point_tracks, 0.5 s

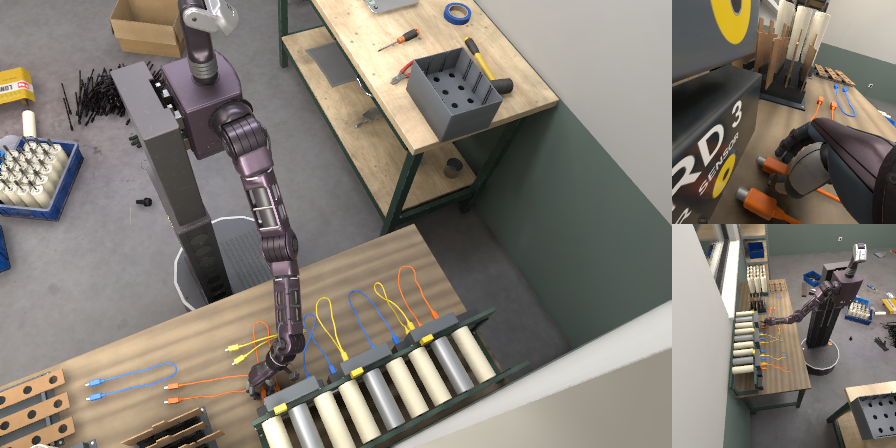R -208 486 1393, 3 81 59, -97 17 -18, 21, tips 12 23 104, 20 56 105, 5 56 105, -8 34 55, -18 33 50. Base. Camera 2232, 8 -48 -87
0: (257.0, 366.4, 1.322)
1: (269.4, 391.1, 1.397)
2: (255.3, 394.5, 1.390)
3: (0.012, 0.023, 0.104)
4: (0.020, 0.056, 0.105)
5: (0.005, 0.056, 0.105)
6: (-0.008, 0.034, 0.055)
7: (-0.018, 0.033, 0.050)
base: (0.000, 0.000, 0.000)

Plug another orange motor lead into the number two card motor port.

0: (257.2, 366.5, 1.323)
1: (266.0, 392.0, 1.396)
2: (259.0, 393.6, 1.393)
3: (0.012, 0.027, 0.105)
4: (0.020, 0.051, 0.105)
5: (0.005, 0.051, 0.105)
6: (-0.009, 0.034, 0.055)
7: (-0.018, 0.032, 0.050)
